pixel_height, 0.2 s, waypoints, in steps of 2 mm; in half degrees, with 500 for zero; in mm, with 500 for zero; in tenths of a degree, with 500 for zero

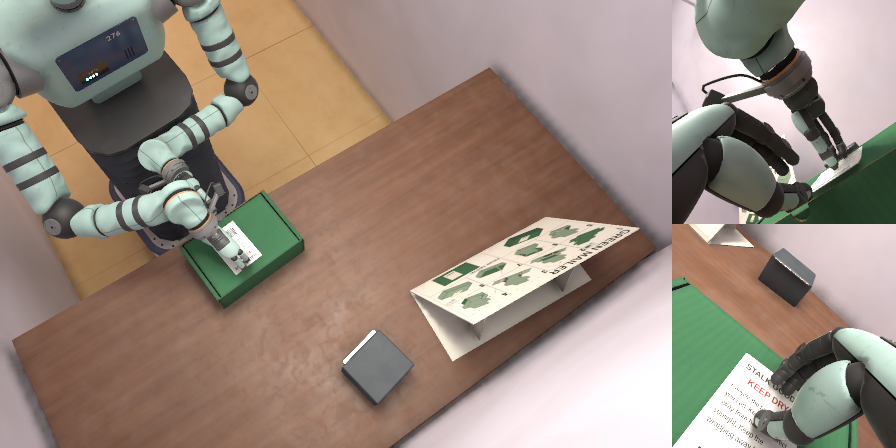R -187 1175 392, 18 98 5, 63 -8 -77, 25, tips 13 21 104, 18 58 105, 4 58 105. L -265 1161 488, 56 55 -63, -47 83 30, 17, tips 13 -24 104, 17 -54 106, 4 -54 105. Base. Camera 2051, 3 93 37, 100 -3 0

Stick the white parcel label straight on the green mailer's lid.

R239255434500500500508t499494501m500505502 L201204449500500500499t500500500i500500500m500500500 B500500500
